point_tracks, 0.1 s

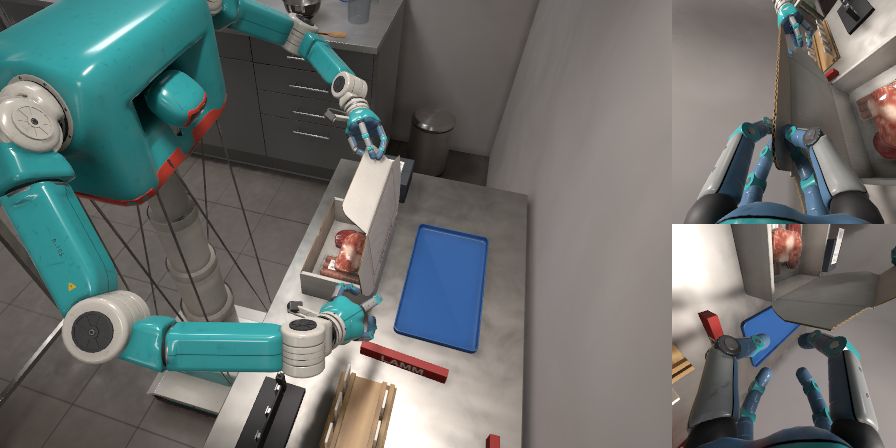R 51 157 843, 47 -12 87, 73 -50 -46, 46, tips 0 -30 123, 29 0 123, 0 29 123, -29 0 123. L 85 -152 1006, 24 86 -44, -93 34 15, 0, tips 0 5 124, 12 0 124, 0 -9 123, -9 0 124. Base. Camera 915, 0 -68 -73
0: (331.8, 325.9, 0.738)
1: (348.9, 312.3, 0.858)
2: (375.0, 298.2, 0.828)
3: (0.000, -0.030, 0.123)
4: (0.029, 0.000, 0.123)
5: (0.000, 0.029, 0.123)
6: (-0.029, 0.000, 0.123)
10: (358.4, 116.2, 1.060)
11: (368.2, 157.7, 1.008)
12: (376.7, 154.4, 1.005)
13: (0.000, 0.005, 0.124)
14: (0.012, 0.000, 0.124)
15: (0.000, -0.009, 0.123)
16: (-0.009, 0.000, 0.124)
base: (0.000, 0.000, 0.000)

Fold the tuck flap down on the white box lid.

0: (332.3, 326.1, 0.738)
1: (349.2, 312.6, 0.859)
2: (375.5, 298.4, 0.828)
4: (0.030, 0.000, 0.123)
5: (0.000, 0.030, 0.123)
6: (-0.030, 0.000, 0.123)
10: (353.1, 124.6, 1.079)
11: (364.7, 163.6, 1.022)
12: (372.4, 159.5, 1.017)
13: (0.000, -0.005, 0.118)
14: (-0.003, 0.000, 0.115)
15: (0.000, 0.004, 0.115)
16: (0.006, 0.000, 0.116)
